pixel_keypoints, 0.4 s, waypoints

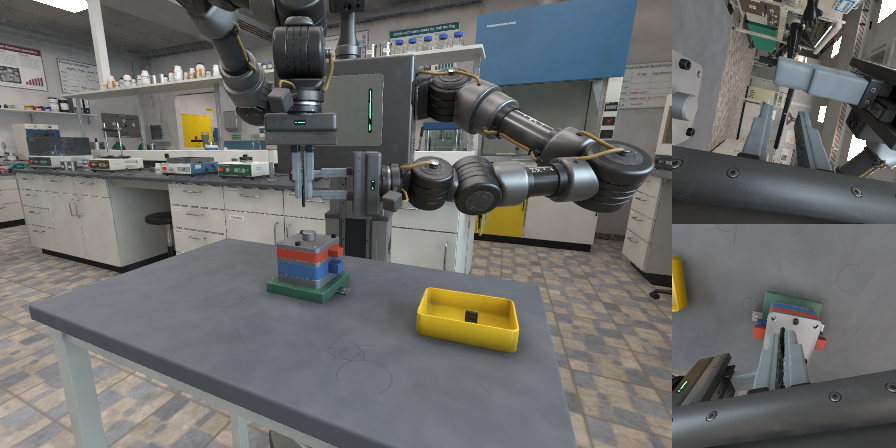R -53 -56 561, 0 97 23, -100 0 2, 4. L -43 -72 603, -100 0 2, 0 -97 -23, 24. Camera 267, 0 -97 -23

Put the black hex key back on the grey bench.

R465335501473448501462448501 L542439500475429504475448496
